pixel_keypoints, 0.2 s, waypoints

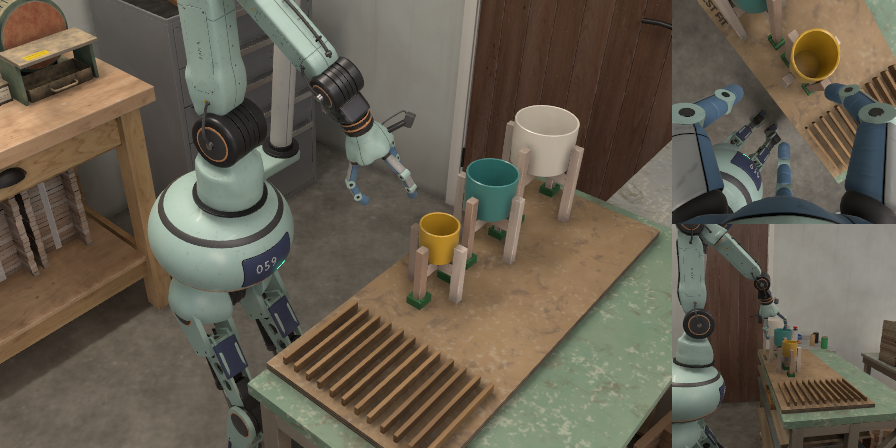R 108 -77 1517, 42 69 59, -28 72 -64, 101, tips 0 -58 146, 51 29 147, -50 29 147. Base. Camera 1118, -1 -80 -61

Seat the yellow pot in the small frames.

R526371501557409501543471502t500499500i500500500m499501500 B500500500
